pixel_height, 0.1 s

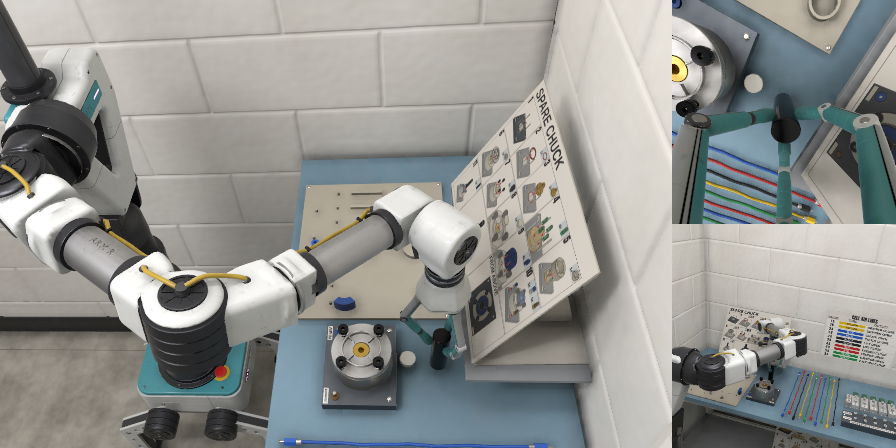R 92 984 551, 0 100 0, 99 0 -11, 26, tips 0 -18 199, 18 10 199, -17 11 199. Base. Camera 1073, -7 76 64, 100 9 0

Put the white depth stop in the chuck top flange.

R438340107500500500485t500514496i482489493m518488493 B500500500
